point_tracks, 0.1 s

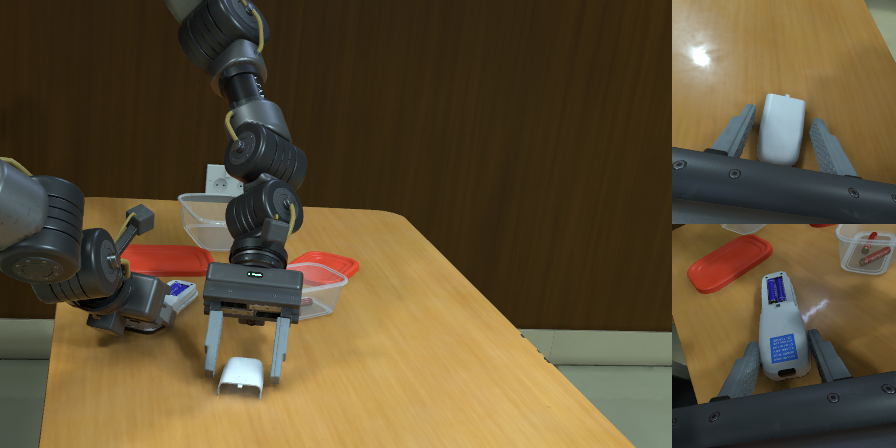R -236 108 1172, 16 31 94, 96 18 -22, 53. L -103 159 1055, -7 82 -57, -99 -11 -3, 62. Camera 474, 11 -95 -28
0: (106.4, 286.4, 1.060)
1: (116.4, 305.2, 1.180)
2: (170.8, 316.8, 1.164)
10: (255.1, 274.7, 1.124)
11: (205.5, 363.0, 1.054)
12: (278.8, 370.5, 1.057)

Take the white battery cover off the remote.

0: (106.5, 286.2, 1.060)
1: (120.1, 306.0, 1.179)
2: (167.2, 316.1, 1.165)
10: (255.2, 272.9, 1.123)
11: (204.5, 361.0, 1.053)
12: (280.1, 368.7, 1.056)
